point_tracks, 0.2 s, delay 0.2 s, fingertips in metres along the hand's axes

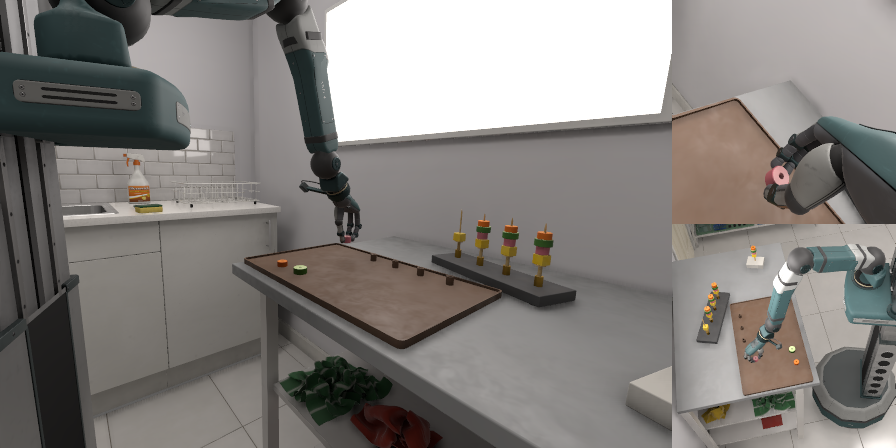R 31 39 923, -2 99 16, 65 -11 75, 18, tips 15 29 124, 24 61 125, 7 63 125. Base. Camera 257, 2 -99 -16
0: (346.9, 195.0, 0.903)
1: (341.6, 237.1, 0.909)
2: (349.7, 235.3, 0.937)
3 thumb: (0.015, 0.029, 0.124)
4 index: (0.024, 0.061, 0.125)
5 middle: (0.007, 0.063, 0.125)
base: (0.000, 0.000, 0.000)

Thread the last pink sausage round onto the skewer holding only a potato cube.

0: (379.0, 177.5, 0.885)
1: (374.3, 220.2, 0.897)
2: (379.5, 219.5, 0.913)
3 thumb: (0.016, 0.034, 0.123)
4 index: (0.023, 0.057, 0.124)
5 middle: (0.006, 0.062, 0.125)
base: (0.000, 0.000, 0.001)
